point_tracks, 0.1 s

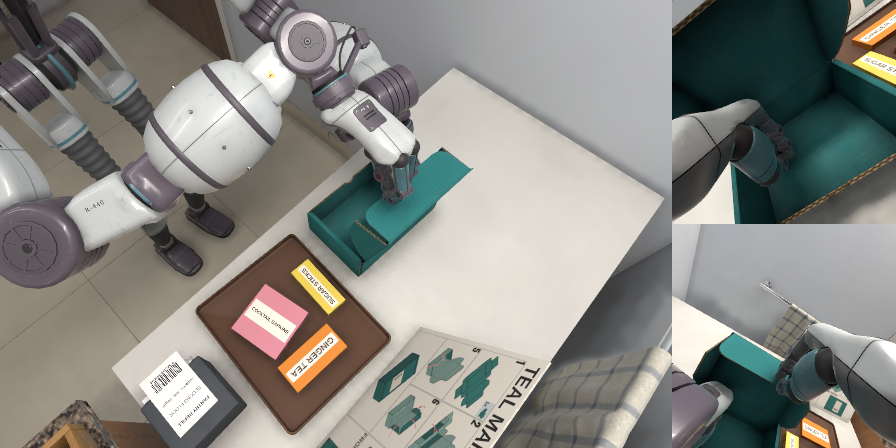R 92 -62 689, 19 61 77, 65 51 -56, 0, tips 21 49 152, 30 64 154, 6 63 154. L 122 -50 918, -11 36 93, -62 -75 21, 0, tips 18 -52 147, 33 -58 153, 5 -61 153. Base. Camera 820, 0 -45 -89
0: (383.7, 127.4, 0.596)
1: (386.9, 182.1, 0.694)
2: (395.9, 187.7, 0.683)
3: (0.021, 0.049, 0.152)
4: (0.030, 0.064, 0.154)
5: (0.006, 0.063, 0.154)
10: (406.0, 174.4, 0.807)
11: (388.2, 196.6, 0.920)
12: (394.1, 203.4, 0.916)
13: (0.018, -0.052, 0.147)
14: (0.033, -0.058, 0.153)
15: (0.005, -0.061, 0.153)
base: (0.000, 0.000, 0.000)

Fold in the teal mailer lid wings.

0: (373.4, 107.3, 0.575)
1: (377.8, 166.6, 0.673)
2: (387.2, 172.2, 0.662)
3: (0.021, 0.043, 0.154)
4: (0.030, 0.071, 0.156)
5: (0.006, 0.072, 0.156)
10: (405.7, 176.4, 0.814)
11: (387.8, 197.9, 0.928)
12: (393.8, 204.6, 0.924)
13: (0.018, -0.046, 0.149)
14: (0.035, -0.067, 0.155)
15: (0.004, -0.065, 0.155)
